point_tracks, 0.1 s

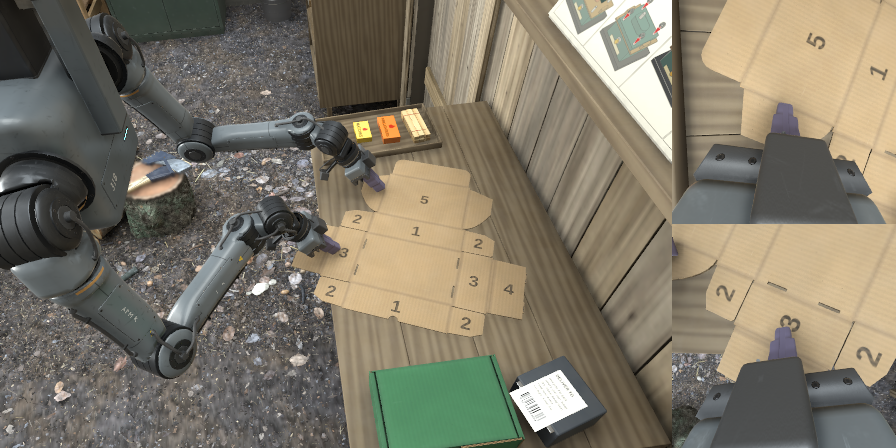R -7 59 1221, 61 37 70, 28 72 -63, 0. L 118 -105 1352, 62 53 57, -6 76 -64, 0. Base. Camera 989, -5 -65 -76
0: (300.3, 229.3, 1.137)
1: (331.0, 243.7, 1.227)
2: (333.3, 249.8, 1.214)
10: (351.5, 158.4, 1.284)
11: (377.8, 187.5, 1.346)
12: (377.8, 182.3, 1.359)
base: (0.000, 0.000, 0.000)

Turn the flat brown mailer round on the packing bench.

0: (306.4, 228.2, 1.112)
1: (336.7, 243.0, 1.203)
2: (339.1, 249.2, 1.191)
10: (345.7, 153.2, 1.258)
11: (372.5, 183.0, 1.322)
12: (372.6, 177.8, 1.334)
